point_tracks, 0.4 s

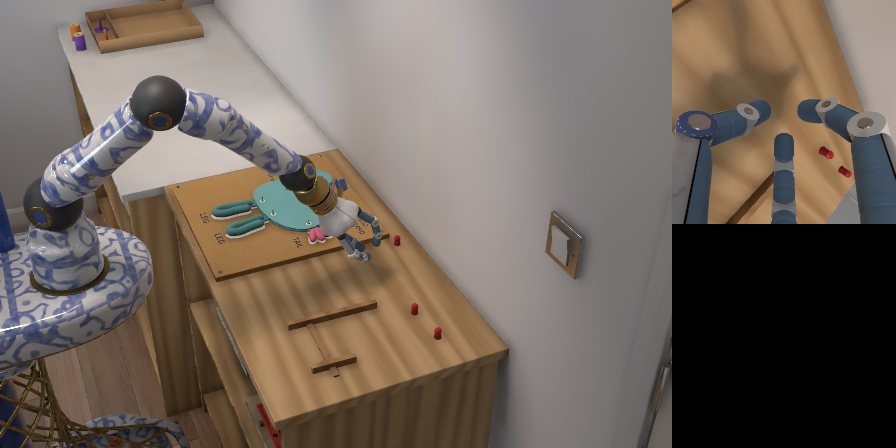R 66 51 1837, 57 61 56, 65 9 -76, 26, tips 0 -21 147, 18 11 147, -18 11 146. Base. Camera 1151, -2 -83 -56
0: (333.9, 212.6, 1.770)
1: (358.5, 245.6, 1.854)
2: (372.9, 247.9, 1.819)
3: (0.000, -0.021, 0.147)
4: (0.018, 0.011, 0.147)
5: (-0.018, 0.011, 0.146)
base: (0.000, 0.000, 0.000)

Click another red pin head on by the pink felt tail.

0: (351.1, 243.2, 1.714)
1: (382.5, 276.8, 1.786)
2: (393.5, 281.6, 1.745)
4: (0.018, 0.010, 0.147)
